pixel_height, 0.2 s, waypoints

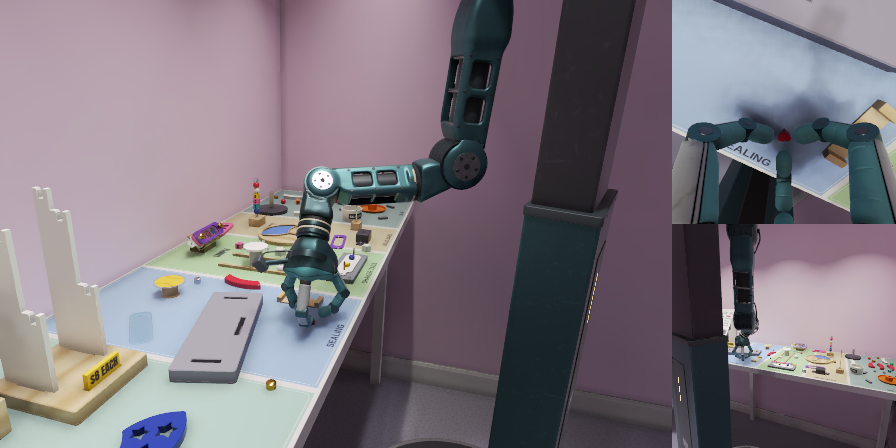R -35 419 750, 1 100 0, 20 0 98, 26, tips 0 -22 136, 19 11 136, -19 11 136. Base. Camera 428, 1 30 95, 100 -3 0

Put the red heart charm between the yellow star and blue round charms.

R310321003500500500500i500500500m500500500 B500500501
